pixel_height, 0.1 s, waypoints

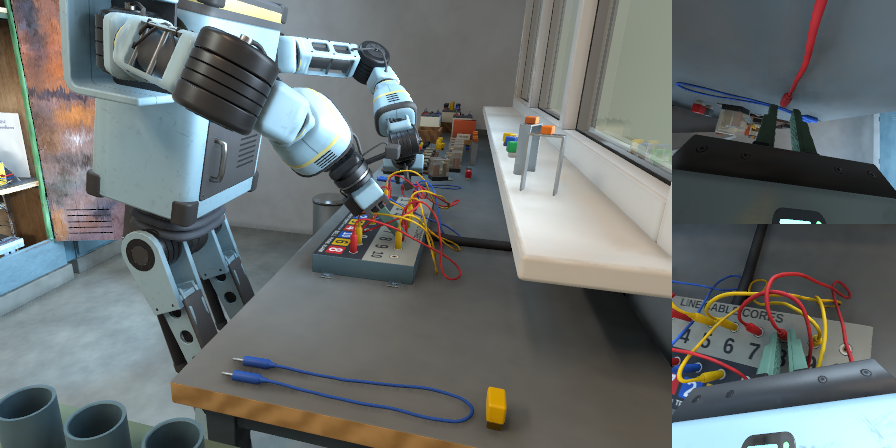R 121 290 836, 63 77 8, 12 0 -99, 11. L 208 317 1379, 14 64 76, -98 0 18, 19. Base. Camera 347, 1 32 95, 100 -2 0

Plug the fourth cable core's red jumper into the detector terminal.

R396234049500500503489 L403183018500501500500 B499500500
